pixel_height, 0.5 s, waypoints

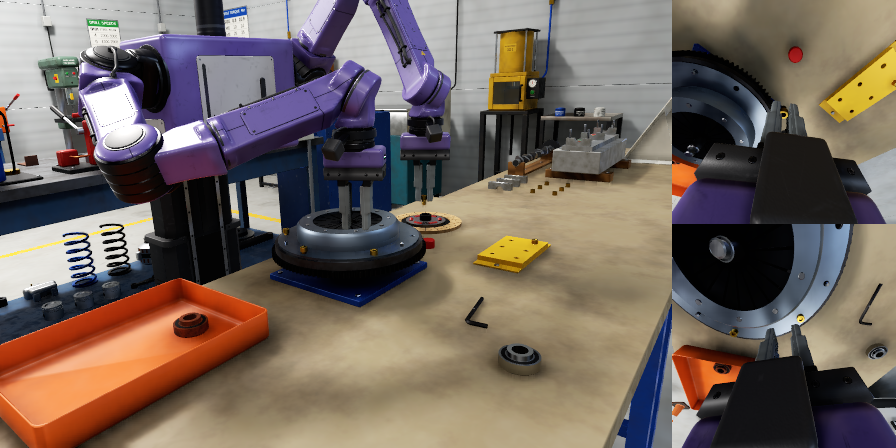R 24 224 789, -1 100 1, 98 1 -22, 22. L 169 227 978, -1 100 0, 98 1 -18, 12. Base. Camera 361, -1 28 96, 100 5 0

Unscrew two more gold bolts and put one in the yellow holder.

R373223133499484499500 L511201117500500499488 B500500500
